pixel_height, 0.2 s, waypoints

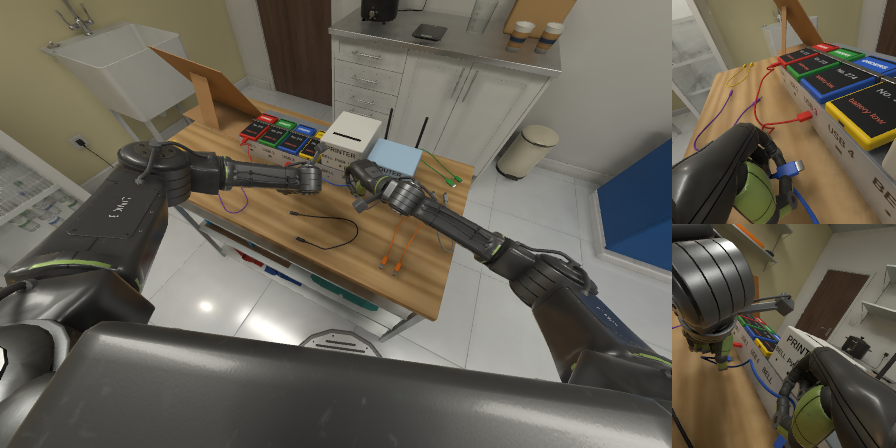R 36 498 469, -36 85 38, -33 -50 80, 0, tips 18 36 106, 20 49 107, 7 45 63, -10 43 56, -22 42 51. L -129 574 528, 14 91 39, 90 5 -44, 3, tips 17 -33 107, 18 -58 108, 7 -46 63, -11 -43 56, -22 -42 51. Base. Head 7 57. Camera 603, 0 84 54, 100 0 0

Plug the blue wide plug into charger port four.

R347183105500500500501t501510495i502490493m500500500r500500500l501499501 L297185030500500500497t504478487i505521485m500500500r500500500l501501501 B500500500
